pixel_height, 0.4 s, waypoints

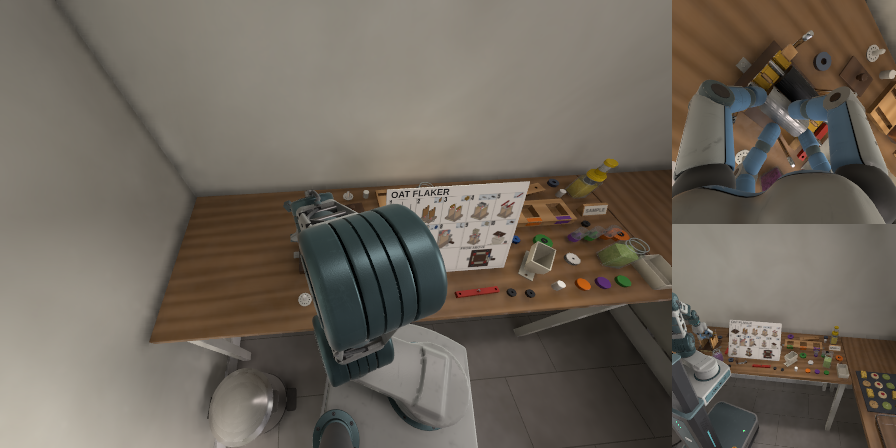R -51 623 382, -4 92 39, 100 0 10, 63, tips 0 -41 157, 20 0 151, 0 41 157, -20 0 151. Base. Head 10 55. Camera 767, 0 82 57, 100 0 0

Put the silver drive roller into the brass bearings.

R318237144500500500509t500494500i506500501m500506500r494500501
